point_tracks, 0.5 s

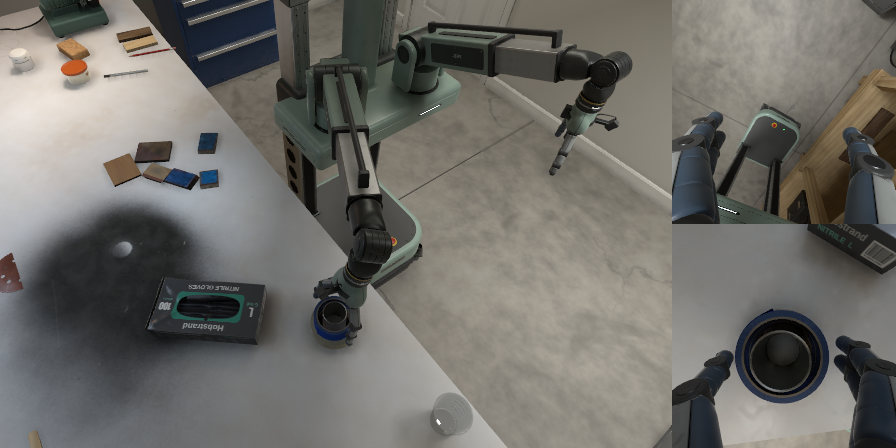R -2 206 948, -29 67 68, -50 -71 49, 114, tips 0 -66 147, 12 65 148, -12 65 148. L 587 -192 1101, -2 58 82, -45 73 -52, 126, tips 0 75 145, 12 -74 147, -12 -74 147. Camera 1848, 2 -58 -82
0: (350.7, 283.4, 0.866)
1: (349.3, 338.8, 0.915)
2: (320.0, 290.2, 0.981)
3: (0.000, -0.066, 0.147)
4: (0.012, 0.065, 0.148)
5: (-0.012, 0.065, 0.148)
10: (580.8, 113.9, 1.002)
11: (553.1, 168.1, 1.062)
12: (562.4, 132.8, 1.139)
13: (0.000, 0.075, 0.145)
14: (0.012, -0.074, 0.147)
15: (-0.012, -0.074, 0.147)

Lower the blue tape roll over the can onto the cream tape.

0: (352.6, 260.0, 0.801)
1: (352.1, 322.9, 0.848)
2: (318.4, 268.6, 0.919)
3: (0.000, -0.071, 0.145)
4: (0.012, 0.070, 0.147)
5: (-0.012, 0.070, 0.146)
10: (580.8, 113.8, 1.002)
11: (553.1, 168.1, 1.062)
12: (562.4, 132.8, 1.139)
